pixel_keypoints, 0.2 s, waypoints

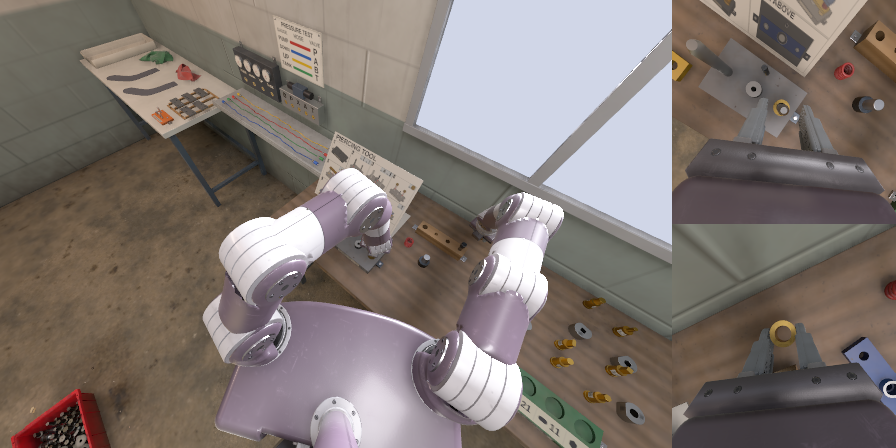R 570 42 937, 39 26 88, 55 70 -45, 33. L 140 71 858, 13 12 98, 96 25 -16, 45. Base. Camera 893, 0 -55 -84

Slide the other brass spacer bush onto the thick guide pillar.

R638498476630504477638515484 L532519463542526468520519468 B500500500
